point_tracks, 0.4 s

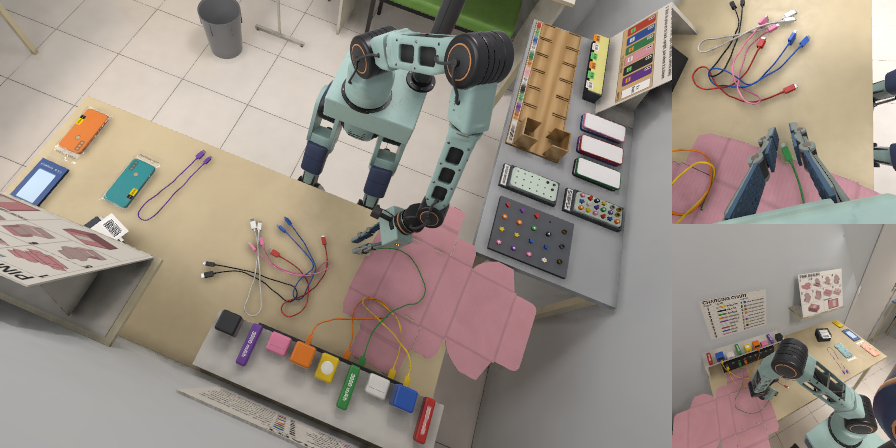R 68 60 1128, -59 34 73, -5 -92 38, 22. Base. Camera 1105, 10 -37 -92
0: (386.2, 230.4, 1.040)
1: (358.6, 250.4, 1.120)
2: (357.6, 236.9, 1.136)
base: (0.000, 0.000, 0.000)

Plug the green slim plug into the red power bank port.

0: (395.1, 226.7, 1.032)
1: (368.4, 249.7, 1.110)
2: (365.1, 236.3, 1.125)
